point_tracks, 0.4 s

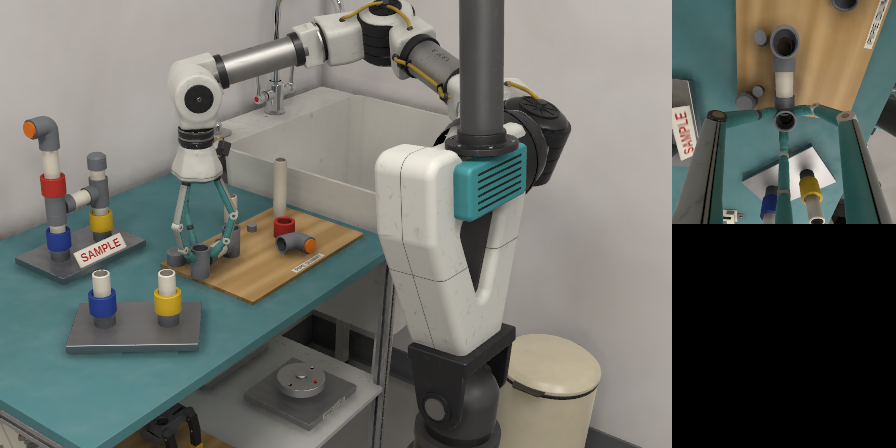R -241 49 1522, -4 90 43, 54 38 -75, 28, tips 0 -19 198, 18 10 199, -18 10 198. Base. Camera 759, 5 -90 -43
0: (196.9, 188.3, 1.471)
1: (193.1, 245.5, 1.540)
2: (204.7, 256.3, 1.504)
3: (0.000, -0.019, 0.198)
4: (0.018, 0.010, 0.199)
5: (-0.018, 0.010, 0.198)
base: (0.000, 0.000, 0.000)

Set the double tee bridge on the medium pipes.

0: (180.0, 169.2, 1.422)
1: (181.0, 230.4, 1.487)
2: (185.2, 238.5, 1.459)
3: (0.000, 0.002, 0.191)
4: (-0.012, -0.007, 0.186)
5: (0.011, -0.006, 0.186)
